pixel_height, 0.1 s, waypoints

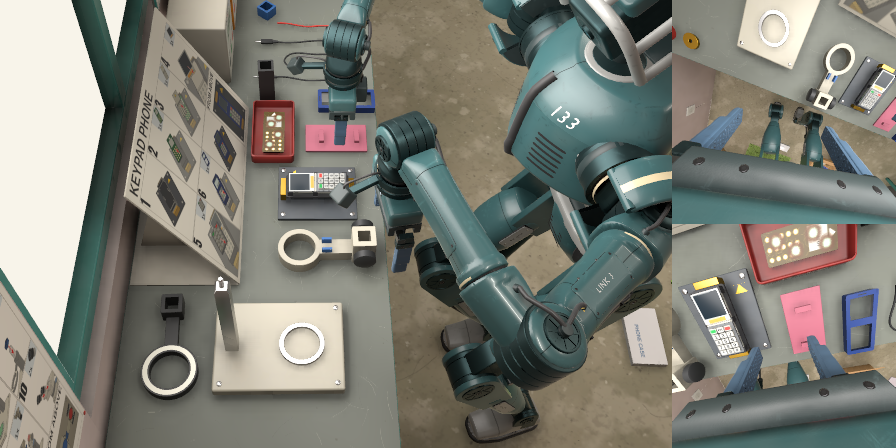R 43 1084 972, -1 100 0, -2 0 100, 63. L 113 939 632, 0 100 0, -18 0 98, 110. Base. Camera 1177, 3 82 56, 100 -3 0

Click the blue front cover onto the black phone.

R340112092501500501500 L389230237500500500500 B500500500
